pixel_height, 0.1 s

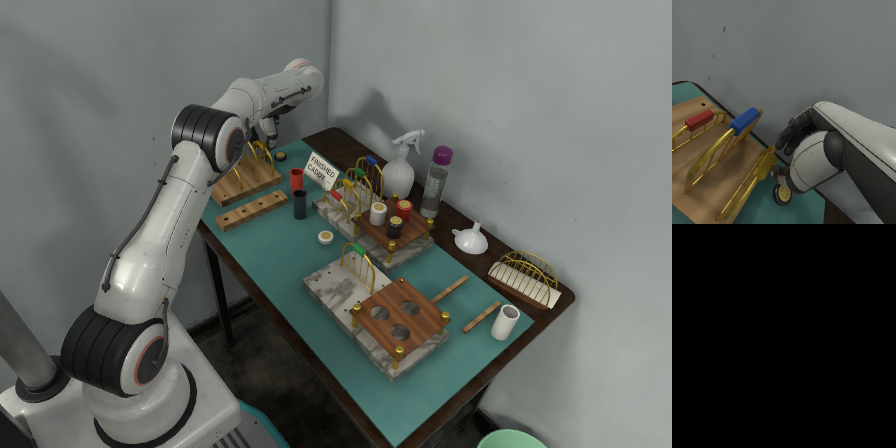R -184 749 1110, -5 100 4, -75 -6 66, 29, tips 21 41 177, 34 92 178, 9 92 178, -14 57 94, -30 56 85. Base. Camera 808, 3 69 73, 100 -5 0

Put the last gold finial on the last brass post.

R260146056500500500500t500500500i500501500r500501499l500499499
